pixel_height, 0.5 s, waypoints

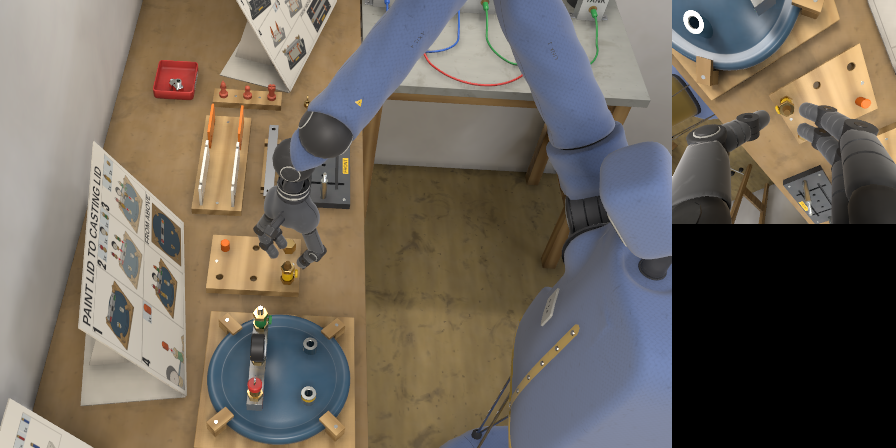R -1 1271 969, 0 100 0, -83 0 55, 37, tips 0 -30 177, 15 29 178, -15 30 179. Base. Camera 1389, 5 77 64, 100 -7 0

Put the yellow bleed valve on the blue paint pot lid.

R288266069500492500499t500499500i500500500m500500500 B500500500
